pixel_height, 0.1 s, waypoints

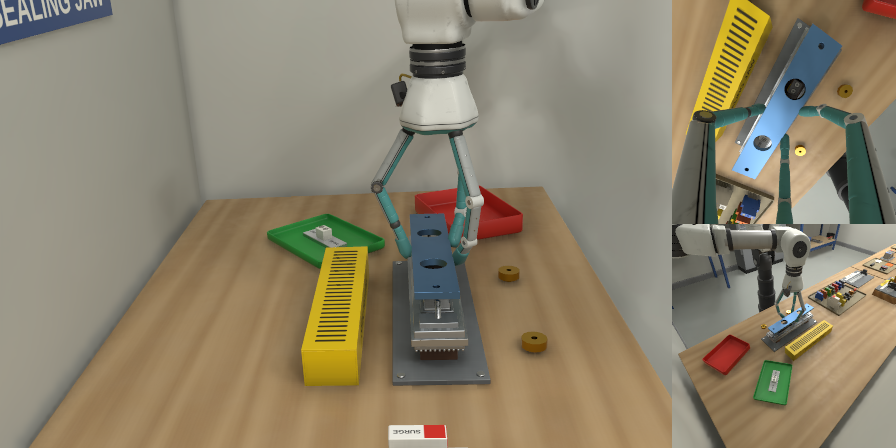R 100 339 778, 0 100 0, 100 0 -7, 53, tips 0 -38 200, 26 17 199, -25 16 199. Base. Camera 429, -2 36 93, 100 7 0

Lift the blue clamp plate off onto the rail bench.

R440242095500499500484t500511498i499492499m500492499 B501500500
